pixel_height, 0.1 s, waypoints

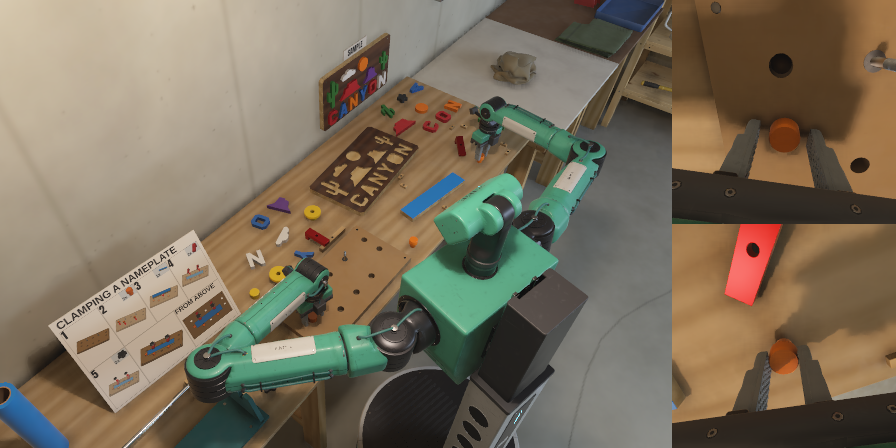R 539 1361 1548, 0 100 0, 79 1 61, 27. L -70 1361 847, -2 100 1, 78 1 62, 46. Base. Camera 1397, 0 75 66, 100 0 0

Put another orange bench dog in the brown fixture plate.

R481149063501499500490 L310311062501500499500
